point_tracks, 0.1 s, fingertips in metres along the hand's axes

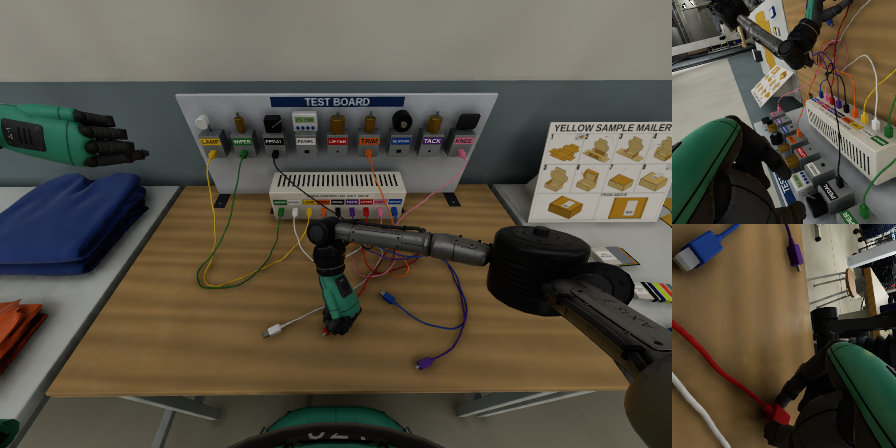R -8 225 543, -35 80 48, 69 57 -45, 5, tips 15 32 125, 15 61 126, 7 44 74, -10 40 66, -22 39 59. L -358 -129 420, 27 -26 93, -94 -29 19, 12, tips 16 -28 124, 15 -65 126, 6 -43 74, -10 -40 66, -21 -39 59. Base. Head 0 43. Camera 567, 0 -69 -73
0: (351.8, 287.0, 0.485)
1: (327.5, 318.5, 0.548)
2: (335.2, 327.0, 0.537)
3 thumb: (0.015, 0.032, 0.125)
4 index: (0.015, 0.061, 0.126)
5 middle: (0.007, 0.044, 0.074)
6 ring: (-0.010, 0.040, 0.066)
7 little: (-0.022, 0.039, 0.059)
10: (31.8, 147.5, 0.309)
11: (123.4, 147.4, 0.423)
12: (137.5, 151.7, 0.417)
13 thumb: (0.016, -0.028, 0.124)
14 index: (0.015, -0.065, 0.126)
15 middle: (0.006, -0.043, 0.074)
16 ring: (-0.010, -0.040, 0.066)
17 little: (-0.021, -0.039, 0.059)
base: (0.000, 0.000, 0.000)
head: (0.000, 0.752)

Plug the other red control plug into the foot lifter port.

0: (351.8, 286.9, 0.484)
1: (327.9, 318.9, 0.547)
2: (334.8, 326.5, 0.537)
3 thumb: (0.015, 0.034, 0.124)
4 index: (0.015, 0.060, 0.126)
7 little: (-0.021, 0.039, 0.059)
10: (31.7, 147.5, 0.309)
11: (123.3, 147.4, 0.423)
12: (137.5, 151.7, 0.417)
13 thumb: (0.016, -0.027, 0.124)
14 index: (0.016, -0.065, 0.126)
16 ring: (-0.010, -0.041, 0.066)
17 little: (-0.022, -0.039, 0.060)
